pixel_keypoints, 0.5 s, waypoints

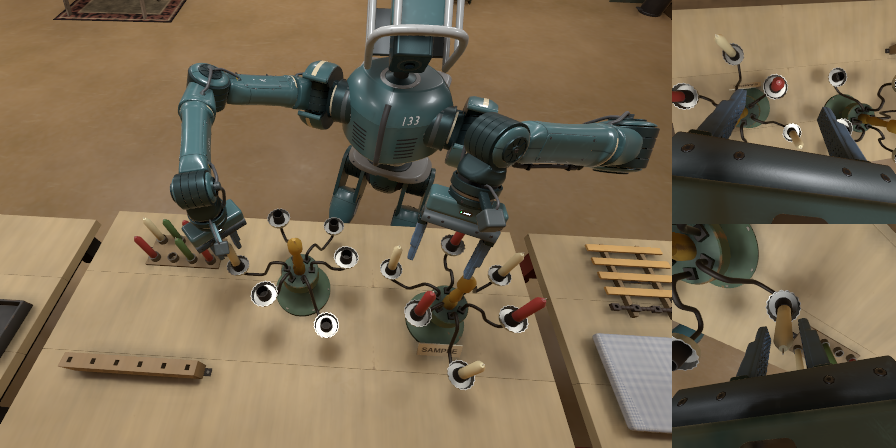R -247 57 709, -1 56 83, -75 54 -38, 34. L 176 62 520, -17 83 53, -93 -31 19, 85. Base. Camera 846, 1 -56 -83

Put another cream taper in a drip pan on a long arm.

R338450472373492476347511476 L631461501 B500500500
